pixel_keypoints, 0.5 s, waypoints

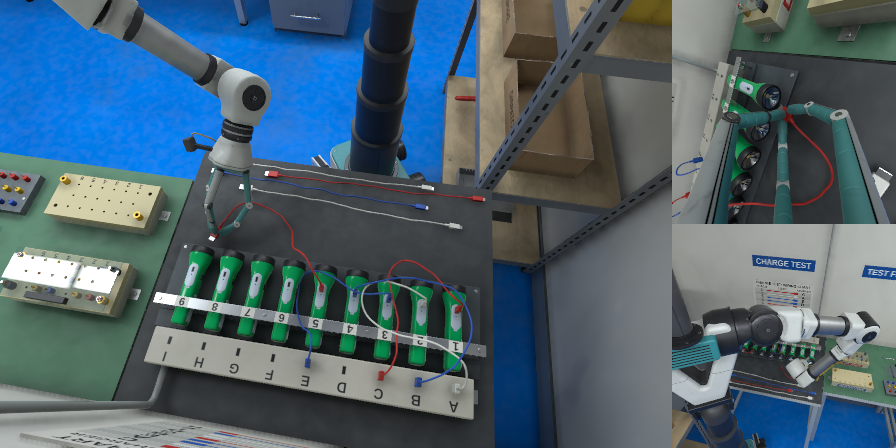R -257 12 826, -30 89 35, 28 -27 92, 7, tips 0 -4 198, 13 4 199, -11 4 199. Base. Camera 1594, 0 -42 -91

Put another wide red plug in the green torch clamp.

R384443497385527497388522490t500502499i489498496m512499496 B500500500
